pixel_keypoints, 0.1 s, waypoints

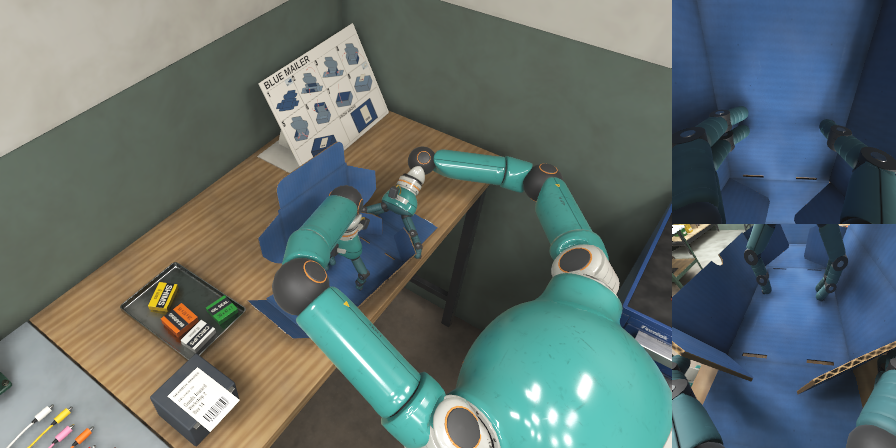R 106 46 1391, -48 88 -9, -83 -41 38, 126, tips 0 -102 125, 12 103 128, -12 103 129. L 19 118 1330, 0 69 72, 74 49 -47, 79, tips 0 49 145, 12 -47 146, -12 -47 146. Base. Camera 1053, 0 -70 -72

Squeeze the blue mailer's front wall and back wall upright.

R565468494564551494516510498t500500500i500498501m500500500 L507525506523594503491559507t500500500i500498501m500499500 B500500500
